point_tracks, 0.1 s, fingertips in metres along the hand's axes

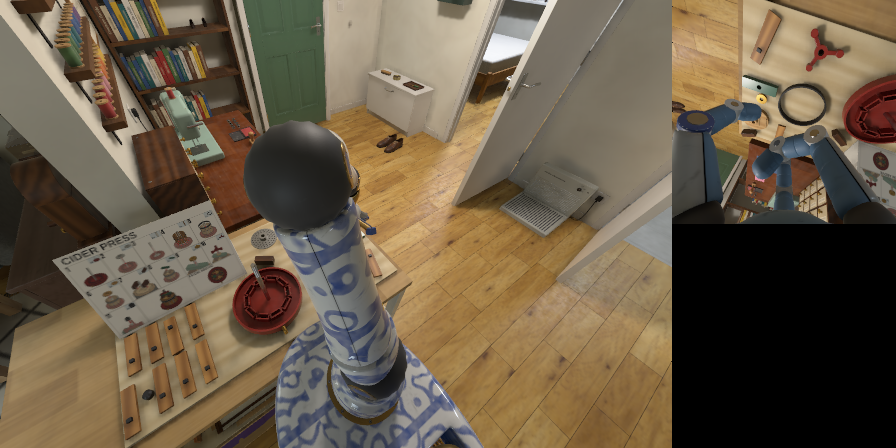R 27 21 769, 4 46 89, -94 32 -11, 46, tips 0 -36 139, -18 -10 95, -31 18 147. Base. Camera 854, 0 -66 -75
0: (343.1, 210.0, 0.663)
1: (353.8, 226.3, 0.773)
2: (333.7, 233.1, 0.766)
3 thumb: (0.000, -0.036, 0.139)
4 index: (-0.018, -0.010, 0.095)
5 middle: (-0.031, 0.018, 0.147)
base: (0.000, 0.000, 0.000)

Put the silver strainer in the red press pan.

0: (324.4, 214.3, 0.696)
1: (337.1, 227.7, 0.808)
2: (317.5, 233.5, 0.803)
4 index: (-0.018, -0.010, 0.096)
